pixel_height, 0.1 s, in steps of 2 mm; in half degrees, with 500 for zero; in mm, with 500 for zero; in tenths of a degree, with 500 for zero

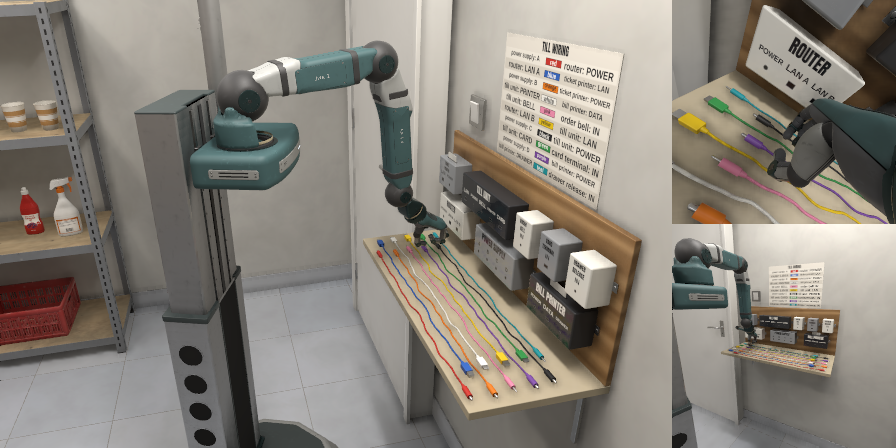R 253 752 1472, -3 98 17, 98 0 19, 10, tips 18 29 107, 18 65 107, 6 44 74. Base. Camera 1664, -1 41 91, 100 3 0

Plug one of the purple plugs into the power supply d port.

R427245453501499500501t500499500i500500500m500501500
